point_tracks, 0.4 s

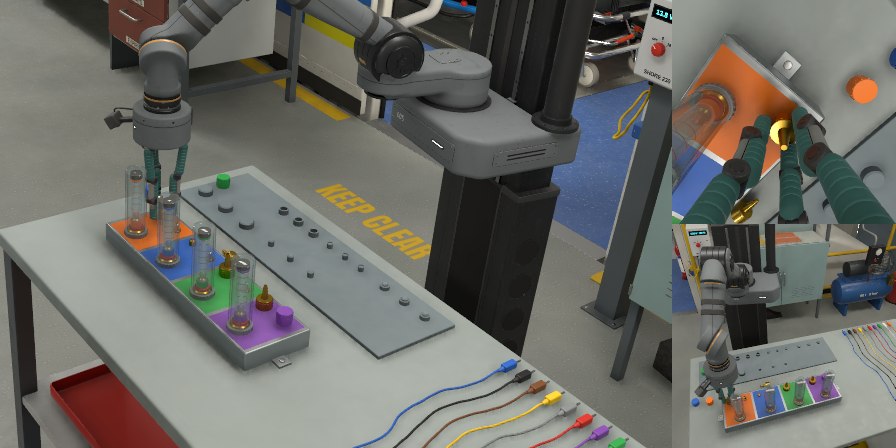R -318 -30 1876, -9 87 49, -52 -46 72, 25. Base. Camera 990, 9 -86 -50
0: (160.7, 146.8, 1.817)
1: (165.0, 212.1, 1.860)
2: (155.1, 200.8, 1.892)
base: (0.000, 0.000, 0.000)

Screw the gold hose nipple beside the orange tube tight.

0: (161.1, 147.2, 1.815)
1: (166.9, 214.3, 1.854)
2: (153.7, 199.1, 1.897)
